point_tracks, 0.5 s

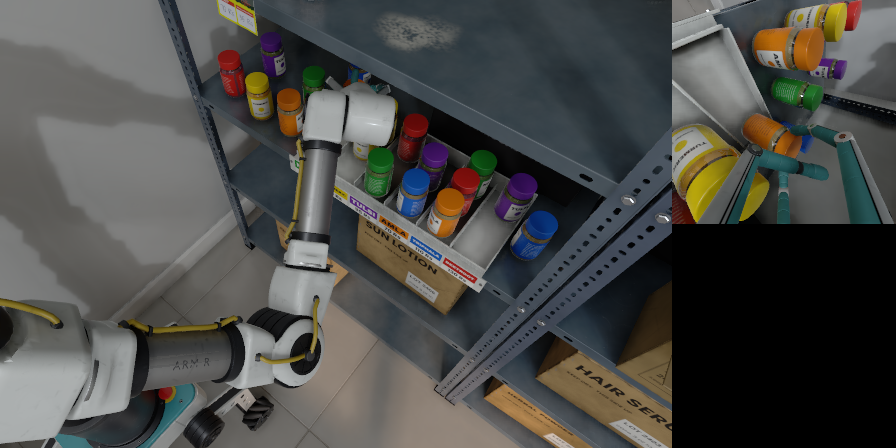R 26 -275 970, -9 -38 92, 20 -91 -36, 65, tips 0 54 154, 16 9 200, -40 22 199. Base. Camera 1573, 0 -52 -85
0: (354.1, 102.9, 0.859)
1: (343.1, 115.1, 0.985)
2: (351.2, 75.0, 0.954)
3: (0.000, 0.054, 0.154)
4: (0.016, 0.009, 0.200)
5: (-0.040, 0.022, 0.199)
base: (0.000, 0.000, 0.000)

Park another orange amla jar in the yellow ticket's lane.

0: (347.5, 103.4, 0.850)
1: (340.4, 111.8, 0.973)
2: (348.4, 78.8, 0.948)
4: (0.002, 0.009, 0.197)
5: (-0.026, 0.018, 0.198)
